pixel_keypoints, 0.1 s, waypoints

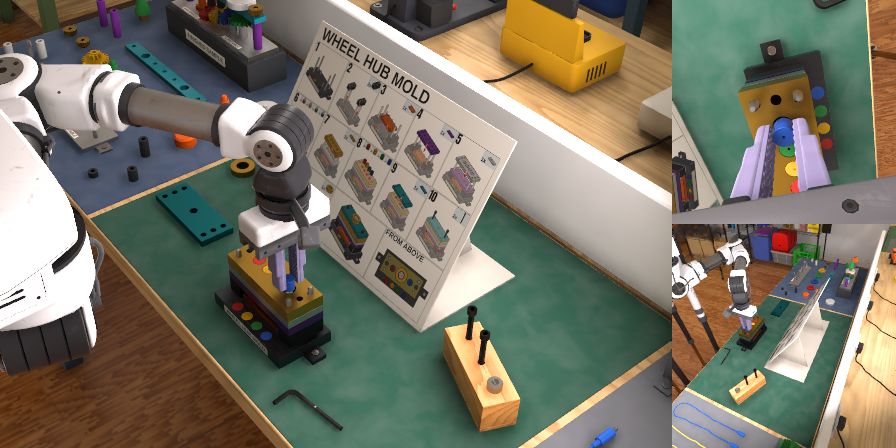R -65 70 1283, 1 77 64, -80 39 -46, 17. Base. Camera 1861, 0 -77 -64

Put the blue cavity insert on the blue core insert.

R448475502457575499445584505 B500500500
